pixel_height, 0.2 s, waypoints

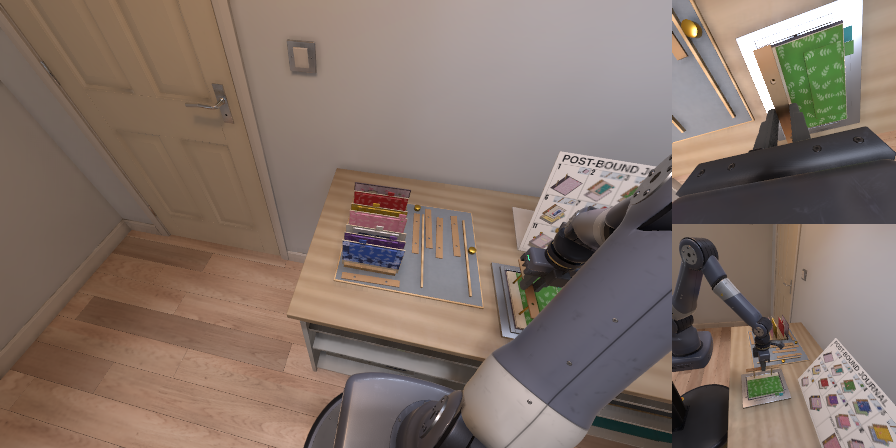R 481 638 331, 0 100 0, 98 0 -21, 19. Base. Camera 731, 0 77 64, 100 0 0

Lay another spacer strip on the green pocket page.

R528286085500502500481 B500500500
